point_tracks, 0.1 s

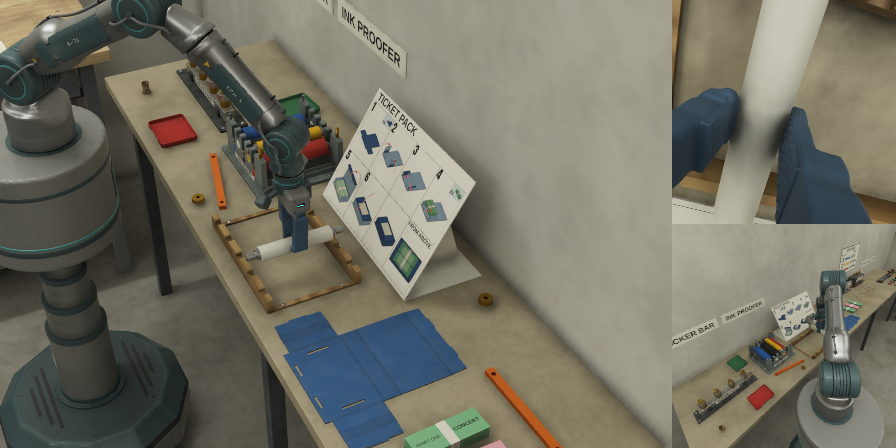R -97 28 1987, 1 79 62, -44 -55 71, 32. Base. Camera 1324, -1 -79 -61
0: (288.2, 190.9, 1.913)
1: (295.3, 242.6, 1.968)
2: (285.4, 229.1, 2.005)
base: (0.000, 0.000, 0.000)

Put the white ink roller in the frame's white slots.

0: (286.3, 168.4, 1.927)
1: (290.4, 216.4, 1.994)
2: (286.6, 211.3, 2.008)
